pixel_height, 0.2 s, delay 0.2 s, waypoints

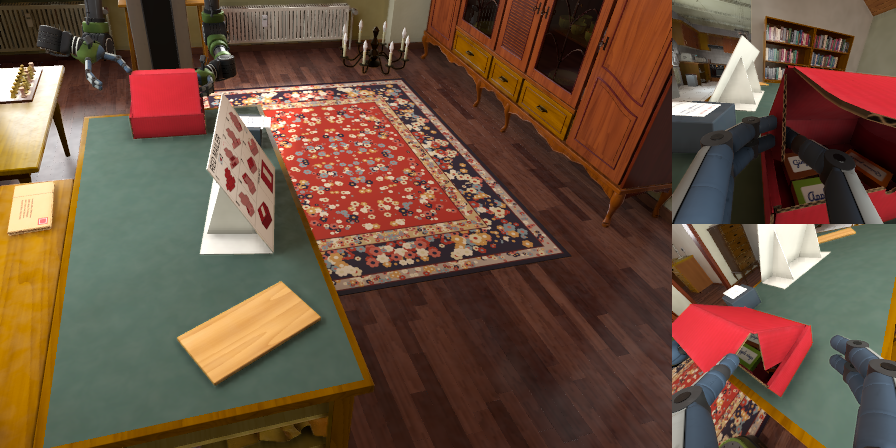R -719 767 1753, 73 50 -46, -61 18 -77, 100, tips 0 -59 146, 12 58 147, -12 58 147. L -450 827 1805, 1 3 -100, -100 0 -1, 0, tips 0 2 143, 12 -15 146, -12 -16 146. Base. Camera 942, 4 61 79, 100 -6 0

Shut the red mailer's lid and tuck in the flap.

R124074196519496502499t500500500i500500500m500500500 L196090114500500500500t500493496i500506498m500505498 B500500500
